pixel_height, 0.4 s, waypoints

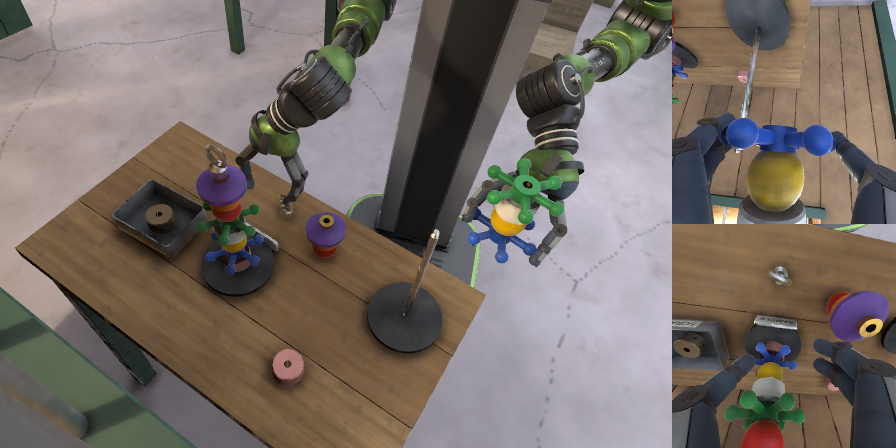R -86 725 600, -10 96 -25, 94 1 -35, 64, tips 0 -41 145, 12 40 147, -12 40 146. L 288 611 431, -54 56 -63, 76 0 -65, 100, tips 0 58 146, 12 -60 147, -12 -58 147. Base. Camera 880, 4 81 58, 100 -5 0

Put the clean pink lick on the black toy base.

R305230148490483501501t500500500i500501500m500500500 L503234269500499500486t500475500i500521502m500517501 B500500500
